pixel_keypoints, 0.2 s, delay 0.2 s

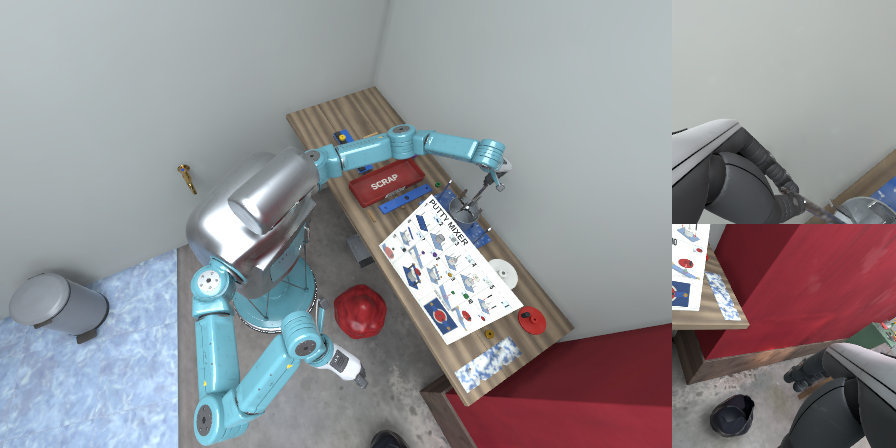R 13 343 763, -8 46 89, 85 50 -18, 96, tips 15 -12 123, 21 106 124, 4 106 125. L 511 -139 1044, -2 43 90, -87 44 -23, 0, tips 16 -39 124, 17 -54 126, 6 -45 63. Base. Camera 1107, 8 -46 -88

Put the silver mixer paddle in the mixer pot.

R510702500 L665410522644443518650438521t504475488i504526487m500500500 B500500500
